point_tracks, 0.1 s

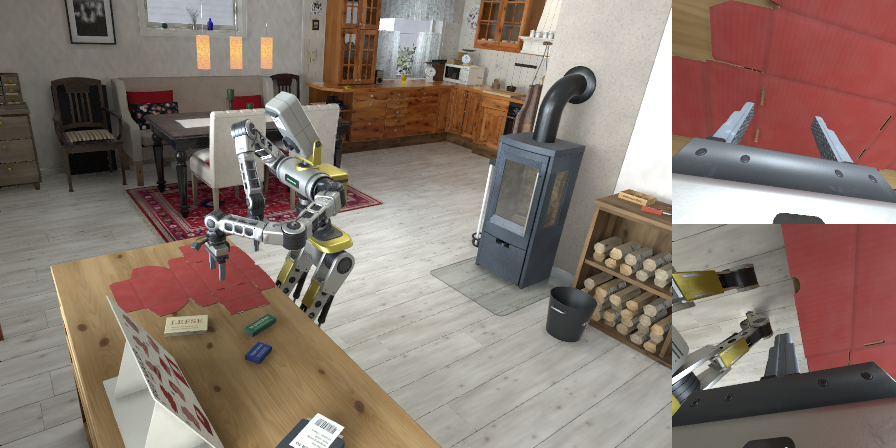R -336 99 2021, -6 91 40, -82 18 -54, 0. L -439 176 1790, -7 91 41, -56 -38 74, 80. Base. Camera 1795, 6 -91 -40
0: (254.6, 220.5, 1.973)
1: (256.9, 246.3, 2.027)
2: (252.5, 247.3, 2.016)
10: (215.4, 241.5, 1.740)
11: (211.5, 264.5, 1.827)
12: (221.7, 276.6, 1.753)
base: (0.000, 0.000, 0.000)

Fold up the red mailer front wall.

10: (215.3, 241.2, 1.740)
11: (211.3, 264.6, 1.825)
12: (221.7, 276.4, 1.751)
